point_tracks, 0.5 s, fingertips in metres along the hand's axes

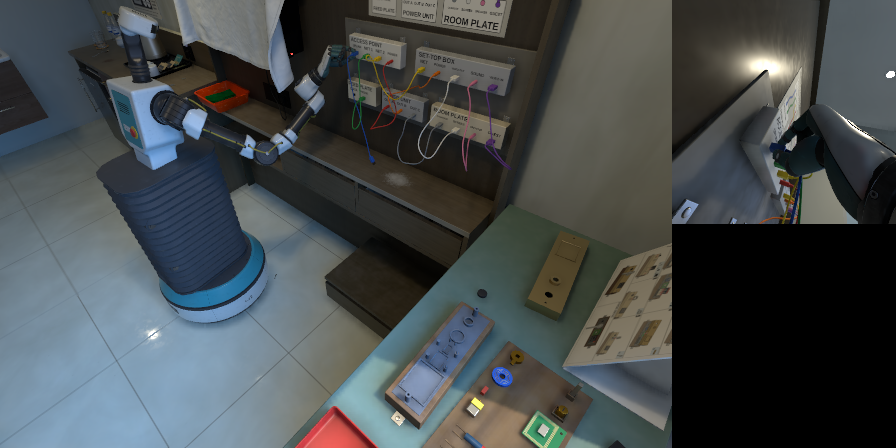R 61 -639 1373, 99 -5 -12, -12 -77 -63, 0, tips 17 36 123, 16 56 126, 6 45 63, -10 43 56, -22 41 51. Base. Camera 1643, -7 -73 -68
0: (319.6, 56.2, 1.387)
1: (351.4, 55.6, 1.379)
2: (350.9, 50.0, 1.367)
3 thumb: (0.017, 0.036, 0.123)
4 index: (0.016, 0.056, 0.126)
5 middle: (0.006, 0.045, 0.063)
6 ring: (-0.010, 0.043, 0.056)
7 little: (-0.022, 0.041, 0.051)
base: (0.000, 0.000, 0.000)

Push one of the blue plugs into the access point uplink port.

0: (321.1, 56.8, 1.392)
1: (352.8, 56.6, 1.385)
2: (352.4, 50.9, 1.373)
3 thumb: (0.022, 0.070, 0.106)
4 index: (0.024, 0.018, 0.103)
6 ring: (-0.010, 0.044, 0.056)
7 little: (-0.022, 0.041, 0.052)
base: (0.000, 0.000, -0.001)
